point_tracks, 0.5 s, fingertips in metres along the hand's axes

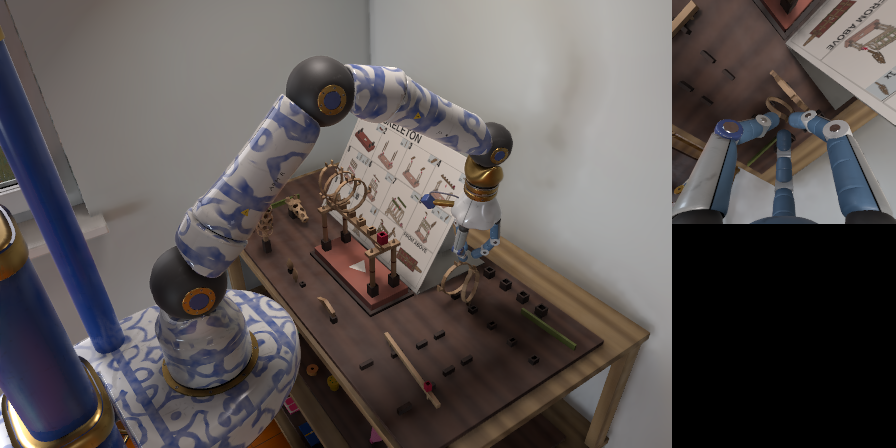R 264 54 1070, 2 75 66, 66 -51 55, 14, tips 0 -15 147, 13 7 147, -13 7 146. Base. Camera 833, -6 -82 -57
0: (476.4, 203.6, 0.991)
1: (462.5, 254.5, 1.061)
2: (471.4, 245.5, 1.080)
3 thumb: (0.000, -0.015, 0.147)
4 index: (0.013, 0.007, 0.147)
5 middle: (-0.013, 0.007, 0.146)
base: (0.000, 0.000, 0.000)

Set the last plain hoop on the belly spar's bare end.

0: (482.5, 210.4, 0.990)
1: (468.6, 260.8, 1.061)
2: (477.3, 251.5, 1.079)
4 index: (0.013, 0.008, 0.147)
